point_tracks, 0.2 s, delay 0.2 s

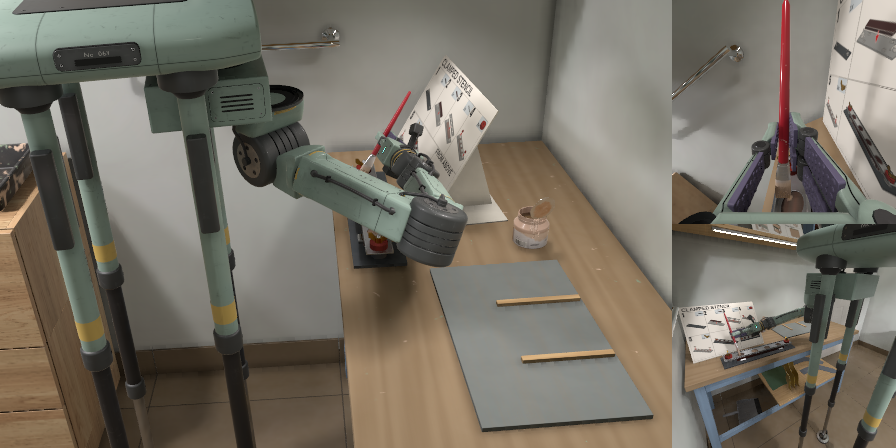R 116 -201 1724, -22 -43 87, 86 34 39, 12. Base. Camera 809, -4 -87 -49
0: (398.9, 156.1, 1.619)
1: (378.2, 135.9, 1.718)
2: (389.4, 141.1, 1.730)
base: (0.000, 0.000, 0.000)

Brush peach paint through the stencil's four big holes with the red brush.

0: (400.4, 156.9, 1.619)
1: (381.5, 137.7, 1.720)
2: (388.6, 141.0, 1.728)
